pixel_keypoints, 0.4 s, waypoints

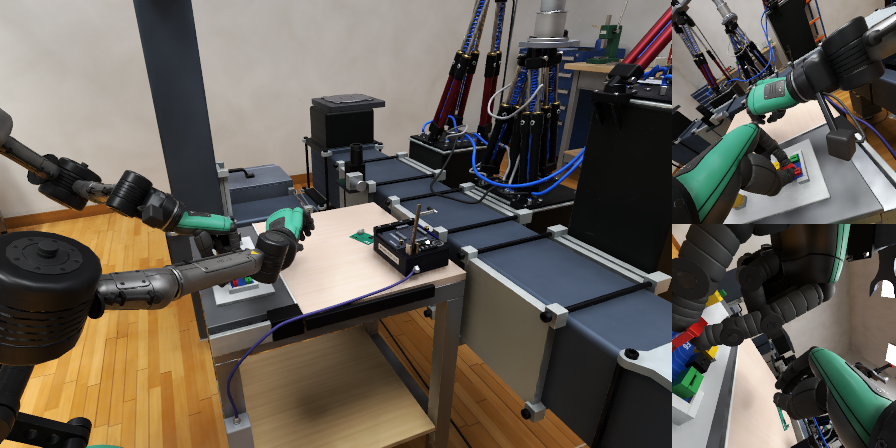R -80 38 902, 36 34 87, -30 -84 46, 3, tips 15 38 124, 21 56 125, 4 56 125, -12 56 122, -28 59 110. L -198 85 828, 27 89 36, -85 40 -34, 0, tips 15 -38 124, 17 -53 125, 6 -45 62, -10 -43 56, -22 -42 51. Base. Camera 1221, -3 -91 -42

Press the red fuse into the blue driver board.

R432496500462531502459521499t500500500i500500499m500500500r500501500l500500500 L371481501390570501400563501t502490497i502509496m500500500r500500500l500500500 B500500500
